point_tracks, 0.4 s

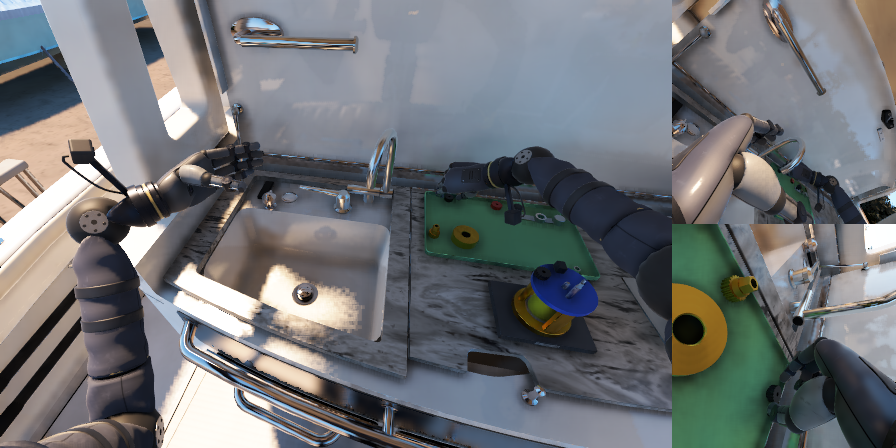R 299 -73 786, 11 21 97, -98 -14 14, 17, tips 15 24 125, 15 69 126, 7 43 74, -10 40 66, -22 39 60. L -145 -94 490, 100 -6 -4, 1 66 -75, 96, tips 15 12 123, 21 -106 124, 4 -106 125, -13 -107 122, -28 -104 102. Base. Camera 542, 0 -70 -72
0: (463.3, 179.0, 0.670)
1: (456.7, 195.9, 0.784)
2: (442.2, 194.1, 0.789)
3: (0.015, 0.024, 0.125)
4: (0.015, 0.069, 0.126)
5: (0.007, 0.043, 0.074)
6: (-0.010, 0.040, 0.066)
7: (-0.022, 0.039, 0.060)
10: (174.2, 170.2, 0.495)
11: (238.0, 185.4, 0.447)
12: (253.0, 148.2, 0.534)
13: (0.015, 0.012, 0.123)
14: (0.021, -0.106, 0.124)
15: (0.004, -0.106, 0.125)
16: (-0.013, -0.107, 0.122)
17: (-0.028, -0.104, 0.102)
base: (0.000, 0.000, 0.000)

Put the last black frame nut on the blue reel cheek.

0: (461.7, 180.6, 0.681)
1: (455.5, 197.0, 0.795)
2: (441.2, 195.2, 0.801)
3: (0.014, 0.024, 0.125)
4: (0.014, 0.069, 0.126)
5: (0.006, 0.043, 0.074)
7: (-0.021, 0.039, 0.060)
10: (174.0, 170.3, 0.495)
11: (237.8, 185.5, 0.447)
12: (252.8, 148.2, 0.533)
